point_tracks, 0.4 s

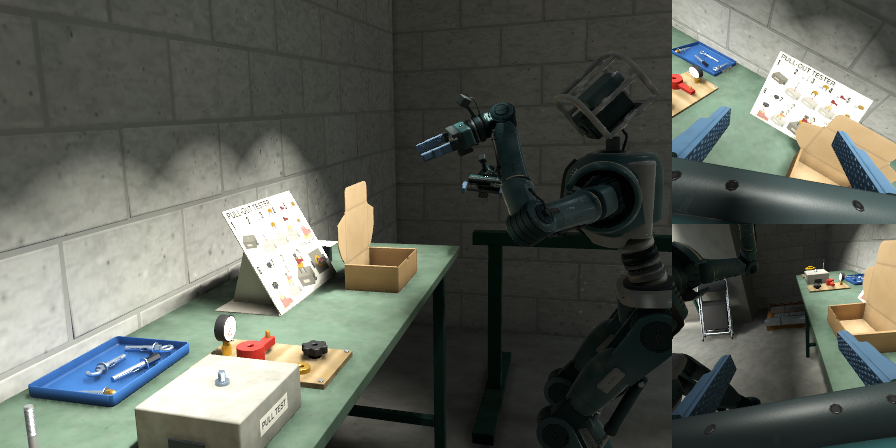R 487 -106 2109, -30 33 -89, -95 -14 27, 110. L 219 -180 1577, -92 38 13, 1 -30 96, 110. Base. Camera 509, -4 -98 -18
0: (484.3, 181.4, 2.217)
1: (501.0, 193.8, 2.092)
2: (461.5, 188.8, 2.127)
10: (468.2, 131.7, 1.561)
11: (419.9, 146.2, 1.639)
12: (426.1, 156.0, 1.515)
base: (0.000, 0.000, 0.000)

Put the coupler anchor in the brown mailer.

0: (484.3, 181.4, 2.216)
1: (501.1, 193.8, 2.092)
2: (461.5, 188.8, 2.127)
10: (447.5, 127.7, 1.551)
11: (394.8, 144.2, 1.592)
12: (415.5, 150.2, 1.470)
